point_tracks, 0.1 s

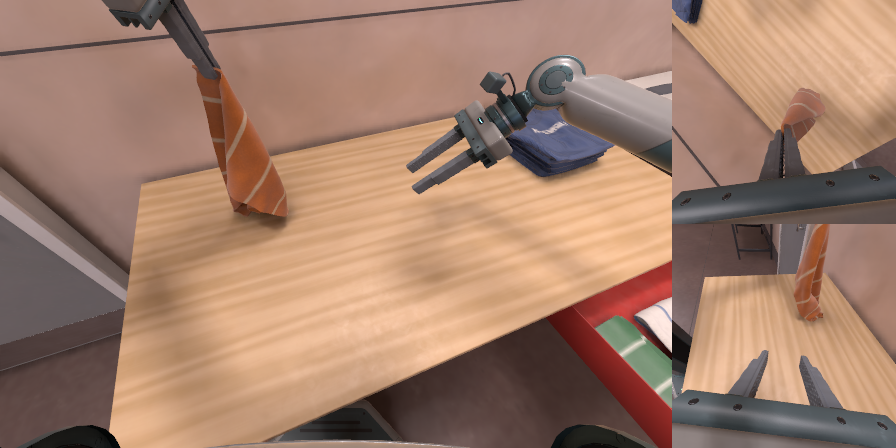R 173 -102 583, -68 47 57, 0 -77 64, 58. L -220 -271 474, 11 30 95, -30 92 -26, 4. Base. Head 0 50. Camera 1434, 0 -64 -77
0: (469.2, 139.3, 0.515)
1: (419.3, 187.8, 0.558)
2: (412.4, 164.0, 0.608)
10: (158.5, -9.5, 0.360)
11: (205.6, 72.3, 0.471)
12: (211.2, 62.0, 0.477)
base: (0.000, 0.000, 0.000)
head: (-0.001, 0.874)

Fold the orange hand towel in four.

0: (473.4, 134.7, 0.514)
1: (420.8, 181.6, 0.552)
2: (413.6, 158.0, 0.602)
10: (165.7, -46.2, 0.323)
11: (214.1, 50.7, 0.435)
12: (219.1, 37.9, 0.441)
